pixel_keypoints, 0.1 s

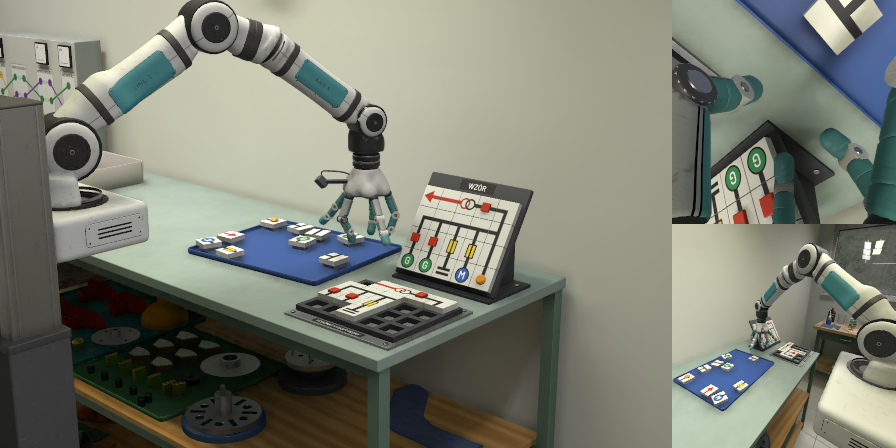R 66 20 2205, 1 96 27, 80 -17 58, 61, tips 0 -38 147, 110 -35 132, 23 32 147, -23 31 147, -112 -36 130. Base. Camera 1574, -1 -96 -27

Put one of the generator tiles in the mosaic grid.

R523425523509507523537499522t500500500i504498496m500500500r500500500l498500498 B500500500
